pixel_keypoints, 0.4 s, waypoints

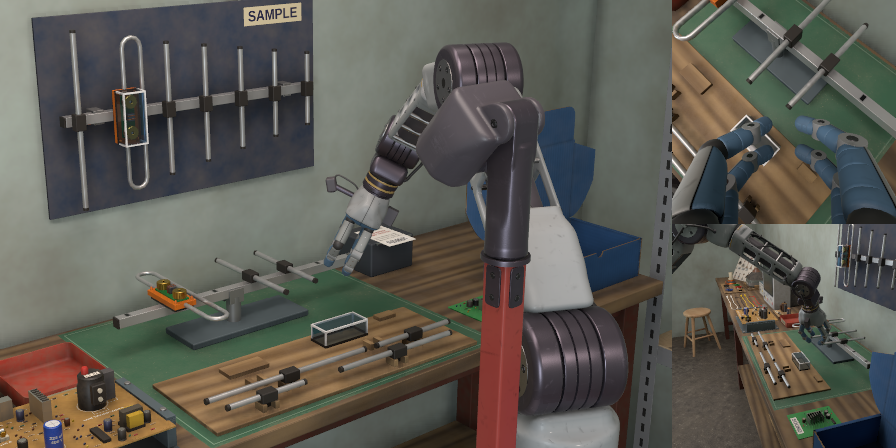R 8 66 1959, -43 84 33, 13 -31 94, 24, tips 18 -20 147, 18 20 146, -18 20 146, -18 -21 146. Base. Camera 806, 0 -95 -31

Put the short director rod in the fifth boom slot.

R568497486546594474536580476t500500500i500500500m500500500r500500500 B500500500
